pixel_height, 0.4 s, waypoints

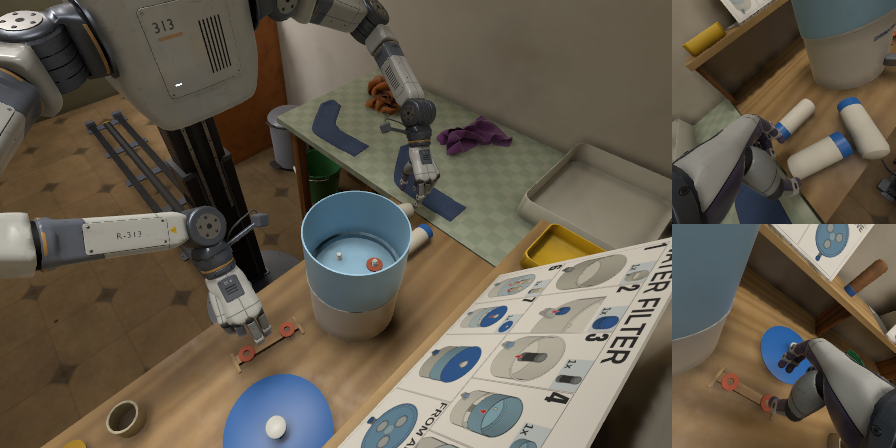R -174 647 310, 0 100 0, 55 0 -84, 45, tips 14 17 124, 24 77 125, 6 77 126, -10 40 66, -22 39 60. L 194 697 710, -18 98 -7, -35 0 94, 39, tips 15 -10 124, 15 -84 125, 6 -43 75, -10 -40 66, -21 -39 60. Base. Camera 781, -2 75 66, 100 2 0

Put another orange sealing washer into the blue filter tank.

R242346052500500500500t500500500i500500500m500501500r500500500l500500500 L409195083500500500501t500500500i500500500m500500500r500500500l501500500 B500500500
